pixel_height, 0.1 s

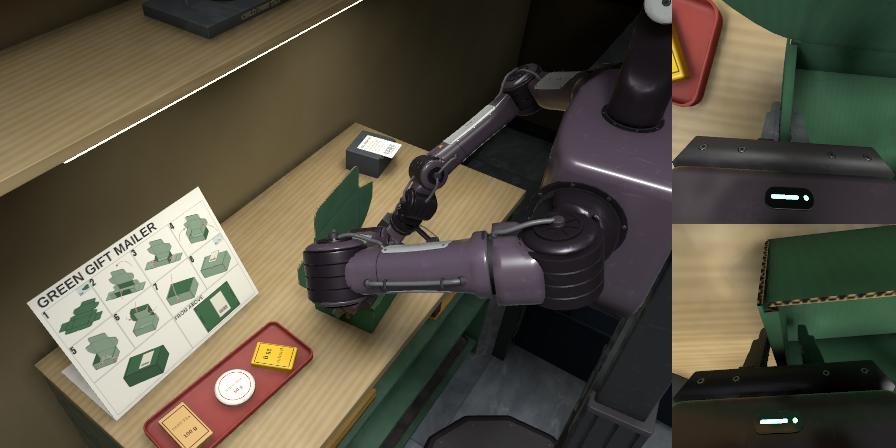R 104 1042 1034, -37 91 21, -49 0 -87, 35. L 0 1043 841, -37 91 21, 49 0 87, 9. Base. Camera 1076, -1 68 74, 100 1 0

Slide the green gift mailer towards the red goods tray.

R381246044 L339309032500500500496 B500500500
